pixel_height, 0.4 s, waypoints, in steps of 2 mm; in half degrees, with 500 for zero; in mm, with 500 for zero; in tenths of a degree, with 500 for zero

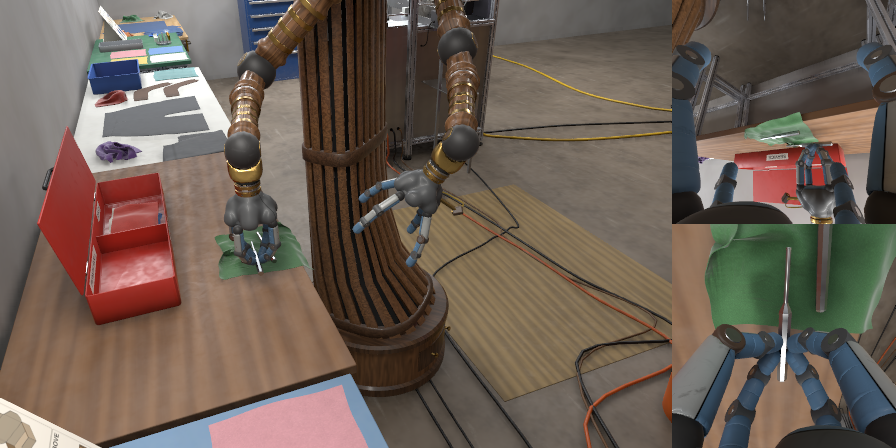R -219 693 1026, 0 100 -1, 90 0 -43, 10, tips 0 -15 176, 15 3 177, 3 14 176, -15 -4 176. L 109 655 1085, -57 82 7, 48 40 -78, 195, tips 0 109 179, 110 0 179, 0 -110 179, -110 0 179. Base. Camera 1599, -2 51 86, 100 3 0

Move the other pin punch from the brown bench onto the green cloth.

R260242453501500500490t500506497i488497493m498489494r510504494 L386227472500500500500t500500500i500500500m500500500r500500500 B500500500
